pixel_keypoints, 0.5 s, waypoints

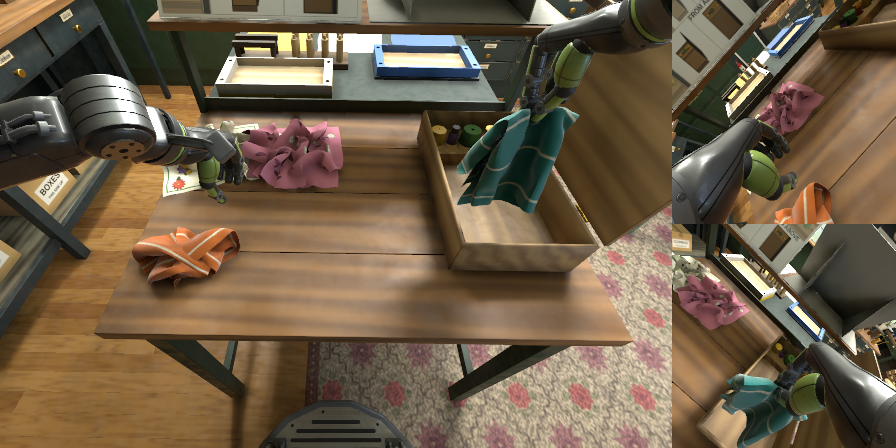R 267 -157 424, -1 61 79, -17 -78 60, 0, tips 15 36 124, 22 48 125, 6 50 126, -13 47 122, -27 49 109. L -183 -62 522, -1 61 80, -27 76 -59, 29, tips 15 -25 124, 21 -69 125, 4 -69 125, -13 -69 122, -27 -71 109. Base. Head 0 52. Camera 521, 1 -61 -79

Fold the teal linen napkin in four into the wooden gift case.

R784210549725357536717342541t504529487i498483492m499490495r500500500l499500500 L368352500383460497399427502t500501500i500499501m500501500r501500500l500500500 B500500500
